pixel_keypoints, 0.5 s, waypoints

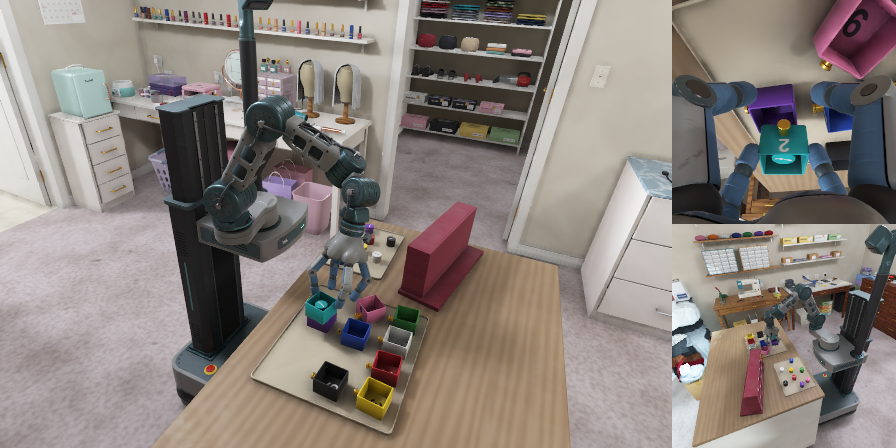R -1 172 1019, -23 94 25, 19 29 -94, 78, tips 0 -48 157, 48 0 158, 0 49 158, -49 0 157. Base. Camera 744, 5 -87 -50

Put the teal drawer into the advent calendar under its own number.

R527490628513547601535558641t500500500i500500500m500486497r515500497 B500500500
